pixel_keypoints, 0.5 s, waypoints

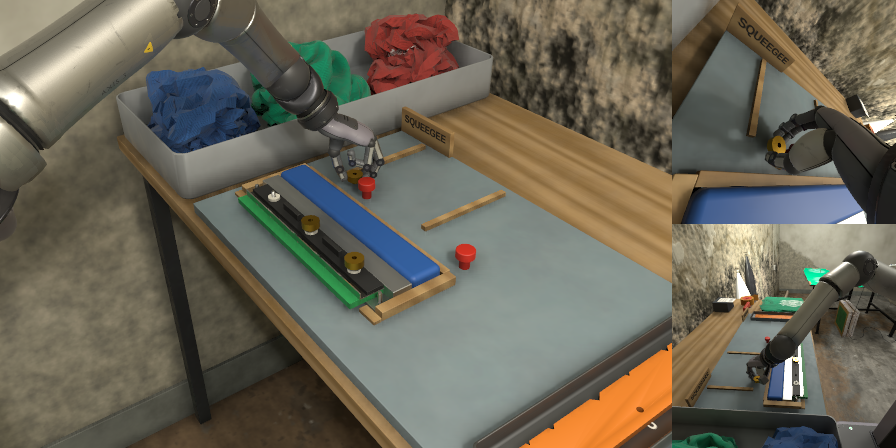R 29 -79 1069, 3 82 57, 100 -6 4, 20, tips 12 23 104, 20 55 105, 6 56 105, -8 34 52. Base. Camera 582, -3 -82 -57

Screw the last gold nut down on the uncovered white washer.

R516303491509410491525409491t502512497i499495499m500496499r500501497 B500500500
